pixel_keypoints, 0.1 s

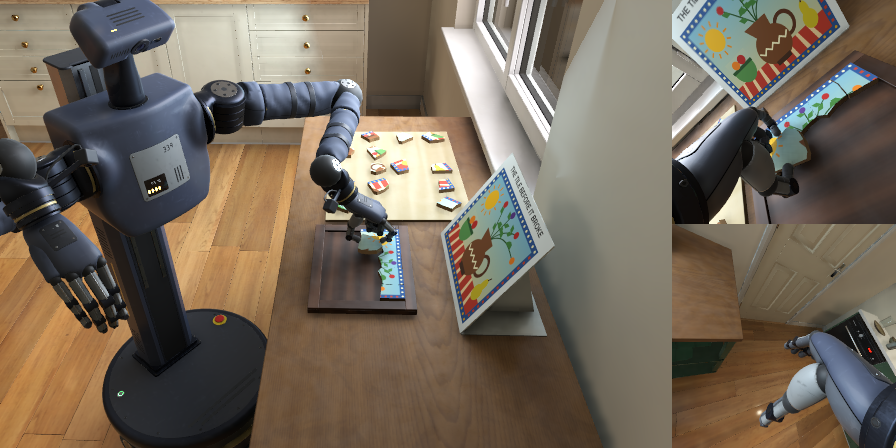R -357 108 814, 1 79 61, 77 39 -51, 96, tips 15 -12 123, 21 106 124, 4 106 125, -13 107 122, -28 104 102. L 83 47 1337, 2 80 61, -100 -3 7, 29, tips 16 -18 107, 16 -78 108, 6 -45 63, -10 -43 56, -22 -41 51. Base. Camera 891, -1 -79 -61

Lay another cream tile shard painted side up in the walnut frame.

R238513500 L534468500526527499539528500t500493498i501508498m500500500r500500500l500500501 B500500500
